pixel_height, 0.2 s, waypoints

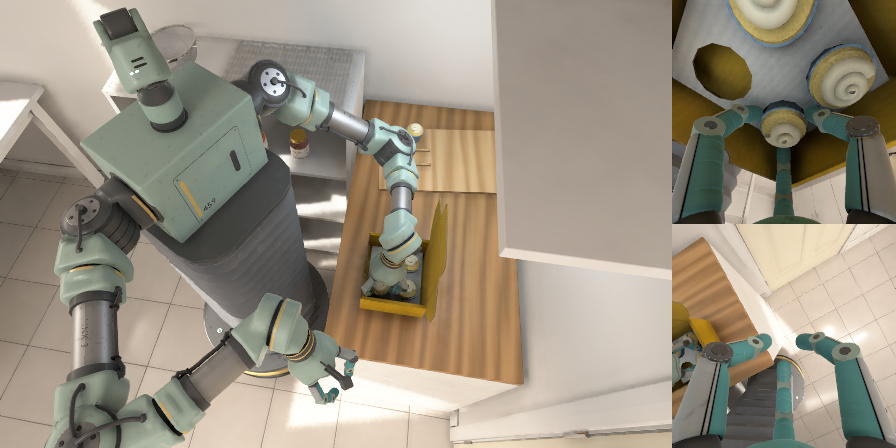R -19 831 122, 37 91 -21, -88 27 -39, 33, tips 0 -25 147, 21 12 147, -22 12 147. L 99 1051 394, -12 99 -8, 89 7 -45, 55, tips 0 35 147, 31 -18 147, -31 -18 146. Base. Camera 1099, -2 87 49, 100 2 0

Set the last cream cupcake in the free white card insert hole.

R335377268500500500501t500500500i500500500m500500500 L380281074500500500500t500500500i500500500m500500500 B500500500
